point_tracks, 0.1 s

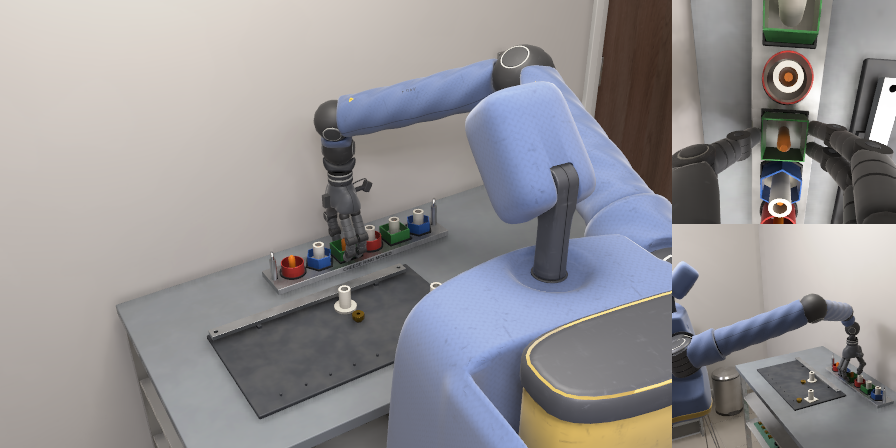R 21 52 1858, 6 86 50, 48 42 -77, 58, tips 0 -41 176, 15 39 178, -15 39 178. Base. Camera 1822, -6 -86 -50
0: (340.9, 201.5, 1.798)
1: (336.0, 237.1, 1.888)
2: (351.4, 250.8, 1.828)
3: (0.000, -0.041, 0.176)
4: (0.015, 0.039, 0.178)
5: (-0.015, 0.039, 0.178)
base: (0.000, 0.000, 0.000)

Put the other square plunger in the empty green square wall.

0: (340.5, 195.1, 1.789)
1: (335.0, 230.6, 1.882)
2: (351.7, 245.3, 1.817)
3: (0.000, -0.043, 0.176)
4: (0.015, 0.043, 0.178)
5: (-0.015, 0.042, 0.178)
